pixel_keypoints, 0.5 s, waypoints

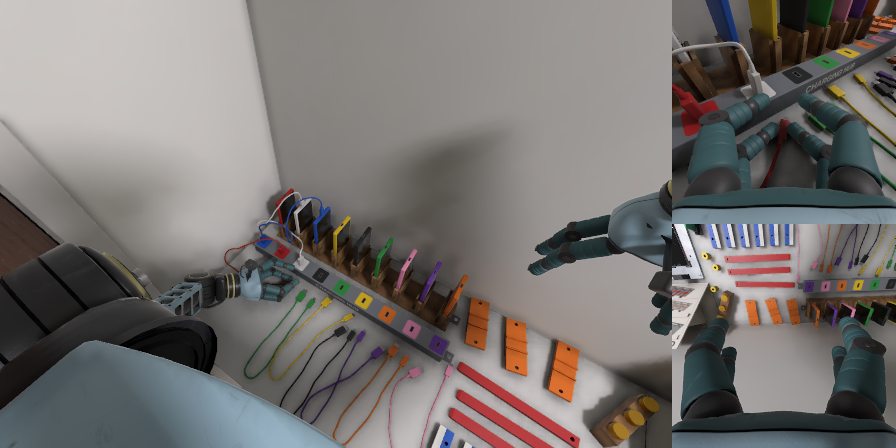R 319 71 387, 0 63 78, -82 -44 36, 112, tips 19 -66 131, 19 66 131, -19 66 131, -19 -66 131. L -121 145 842, 89 -3 45, 33 73 -60, 28, tips 19 22 131, 19 -22 131, -19 -13 130, -19 11 130. Base. Camera 772, 0 -63 -78

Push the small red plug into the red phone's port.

R843492500825630500704547500 L407595498456596497449570502t500500500i500500500m500512495r500488495
